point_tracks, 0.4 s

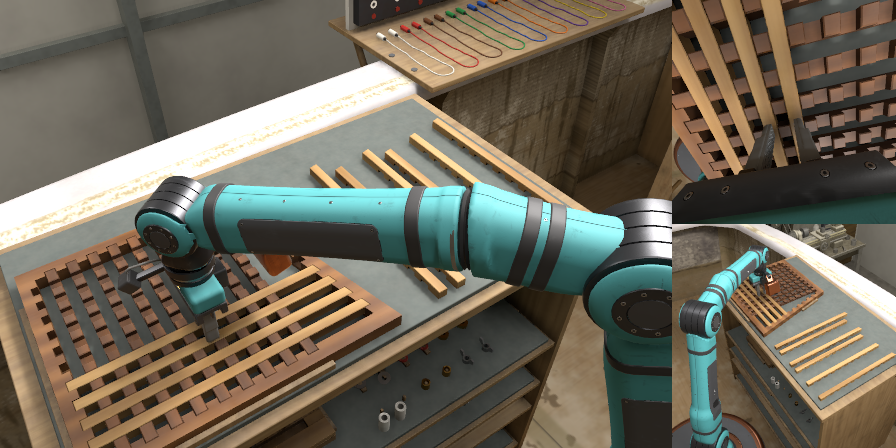R -199 155 934, 2 74 68, -55 -56 63, 28. Camera 788, -2 -74 -67
0: (191.1, 270.6, 0.853)
1: (211.9, 334.6, 0.919)
2: (199.0, 313.9, 0.949)

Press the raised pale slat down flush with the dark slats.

0: (199.4, 255.7, 0.851)
1: (220.4, 320.6, 0.917)
2: (205.1, 301.4, 0.945)
